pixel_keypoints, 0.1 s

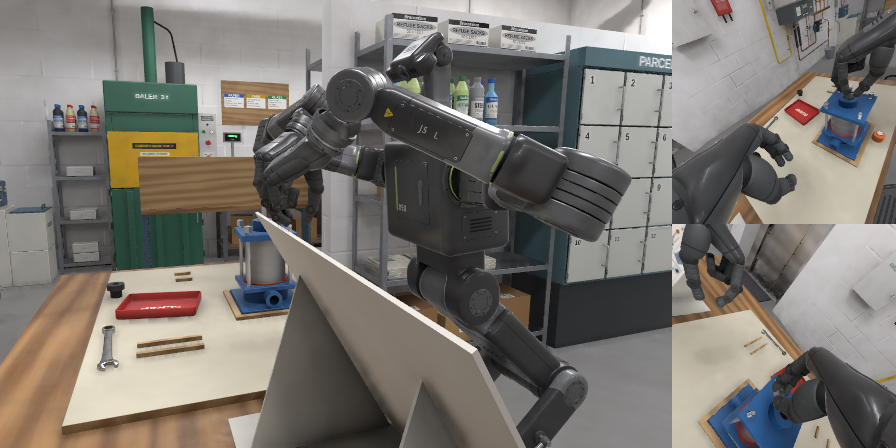R -121 -52 954, -7 99 12, -77 3 -64, 3, tips 14 36 124, 25 52 126, 6 55 125, -10 42 56, -22 42 51. L -62 -13 755, 5 87 48, 99 3 -16, 18, tips 15 -31 124, 24 -63 126, 6 -64 126, -10 -40 66, -21 -39 59. Base. Camera 343, 1 -99 -16

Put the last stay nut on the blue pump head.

R455383513456472510450472514t502516494i497490496m500492496r500500500l501499501 L453380501474488500448487501t500500500i500500500m500500500r500500500l499500500 B500500500
